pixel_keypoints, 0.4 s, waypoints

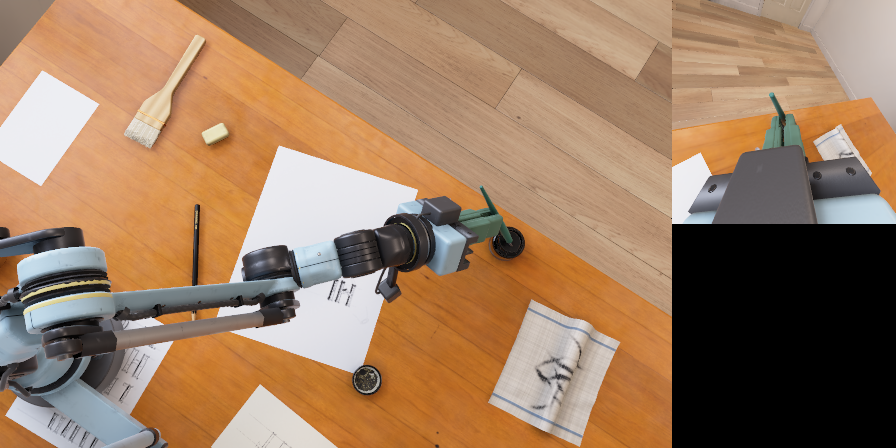R 197 -2 871, 81 -16 57, 56 50 -66, 7. Camera 1698, 1 -20 -98

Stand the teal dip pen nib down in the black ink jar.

R584525511645495507655506513
